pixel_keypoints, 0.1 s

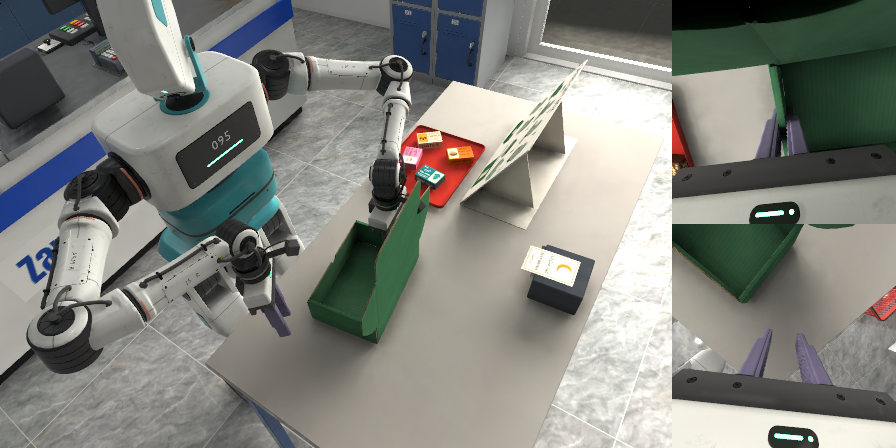R -112 209 1026, 25 71 66, 8 66 -74, 40. L 144 53 1266, 13 64 76, -45 72 -53, 9. Base. Camera 1818, -12 -65 -75

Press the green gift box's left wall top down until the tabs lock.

L551484500550537497556519503
